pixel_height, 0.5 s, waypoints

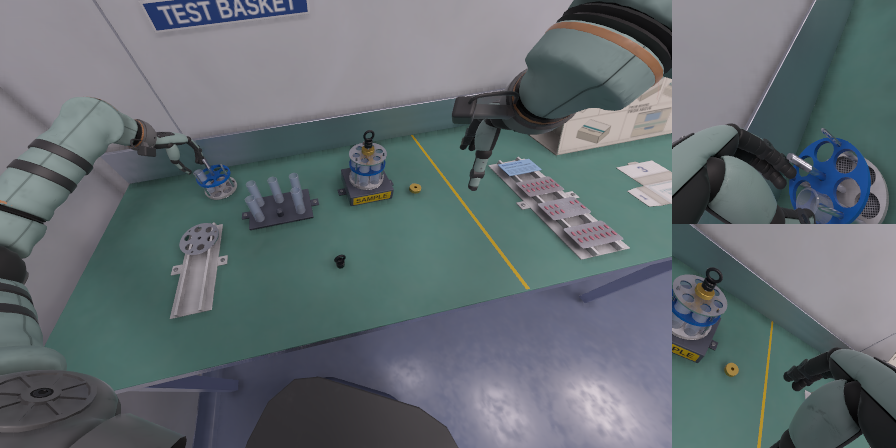R 199 235 291, 0 100 0, 25 0 97, 81, tips 13 -10 103, 18 89 104, 3 90 105. L -403 361 488, 1 100 2, -36 2 -93, 29, tips 12 -18 104, 18 -60 106, 4 -60 106. Base. Camera 465, -5 80 60, 100 6 0

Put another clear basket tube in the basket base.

R470161230 L201161141505518513499t500501500i500500500m500500500 B500500500
